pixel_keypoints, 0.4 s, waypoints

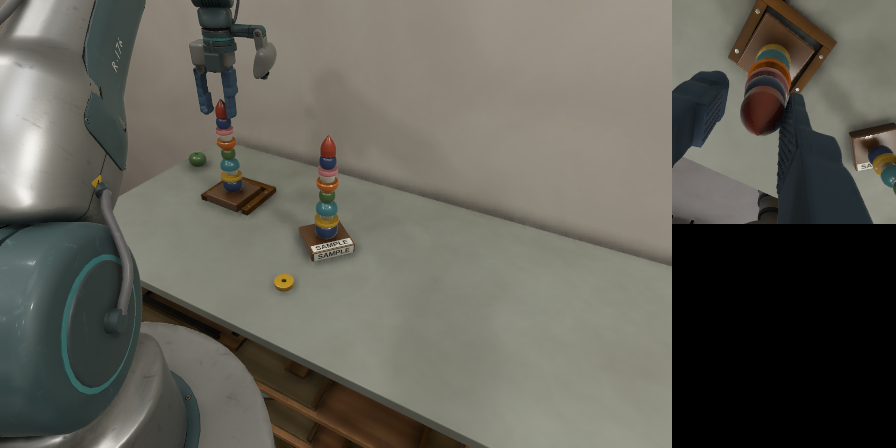R -248 -260 884, -3 80 60, 98 13 -12, 42. Base. Camera 1352, 4 -80 -60

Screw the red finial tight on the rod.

R385249500384329498400332501 B500500500
